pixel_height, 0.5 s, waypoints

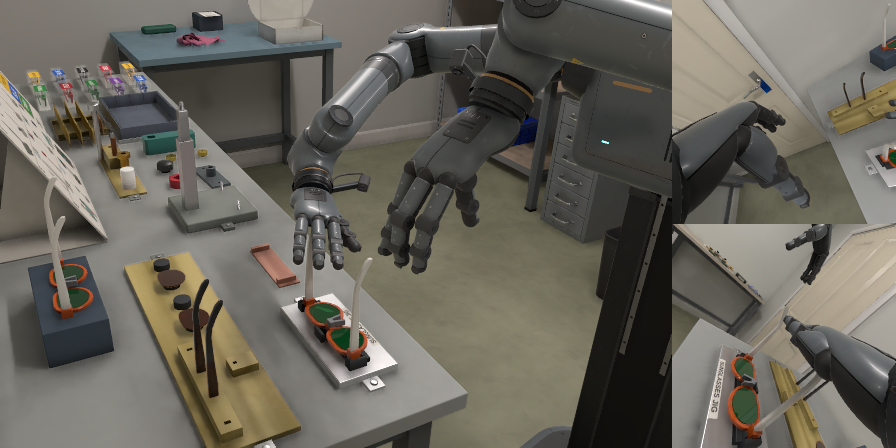R -14 516 837, -6 87 -50, 9 -49 -87, 26, tips 58 104 74, 33 140 100, 6 153 102, -22 144 97. L 111 325 617, 0 100 0, 76 0 65, 96, tips 17 13 122, 29 -106 123, 6 -107 125, -18 -107 121. Camera 618, 1 46 89, 100 -2 0

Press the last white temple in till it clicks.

R317282087499500499501t500499500i500503496m500500500r500500500 L432232292500500500500
